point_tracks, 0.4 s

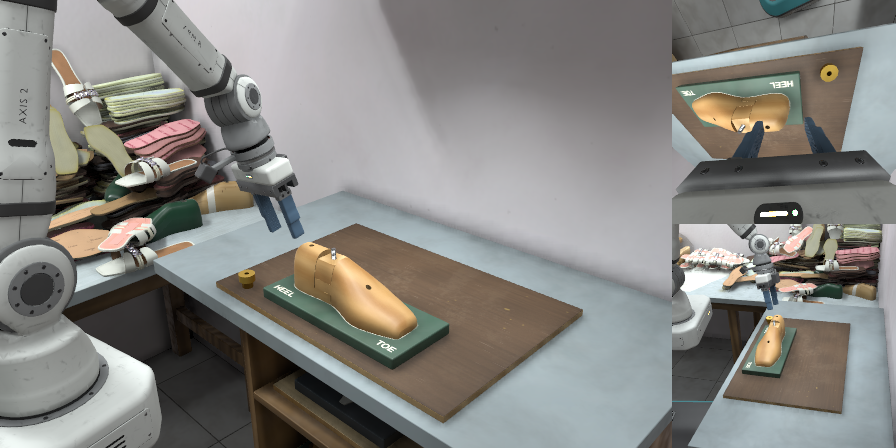R -86 4 1072, 32 86 41, -62 -14 77, 58. Camera 568, -4 -92 -40
0: (257.1, 160.9, 1.023)
1: (296.9, 229.1, 1.042)
2: (270.8, 222.3, 1.102)

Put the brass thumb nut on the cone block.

0: (244.1, 168.1, 1.041)
1: (286.0, 229.3, 1.085)
2: (242.6, 235.1, 1.103)
